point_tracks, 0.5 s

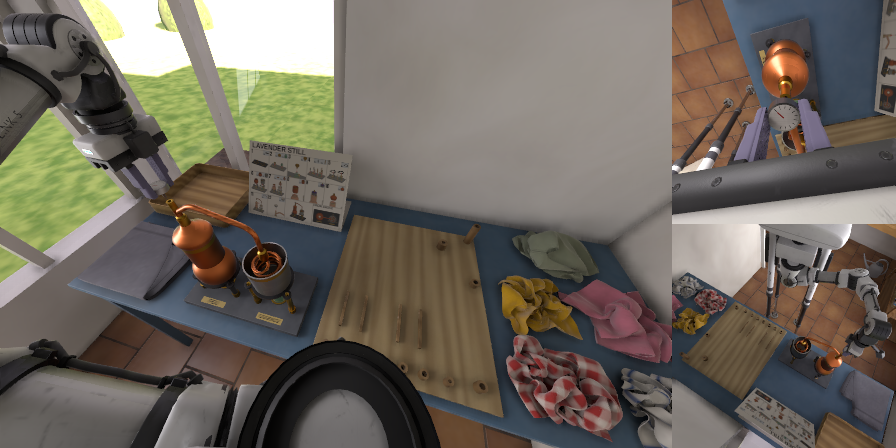R -360 -76 457, 0 68 73, 28 -70 66, 32. Base. Camera 701, 0 -68 -74
0: (114.7, 126.2, 0.369)
1: (146.2, 193.2, 0.440)
2: (166.8, 177.9, 0.474)
base: (0.000, 0.000, 0.000)

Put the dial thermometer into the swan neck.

0: (124.5, 137.9, 0.385)
1: (159.7, 195.7, 0.466)
2: (167.1, 189.8, 0.479)
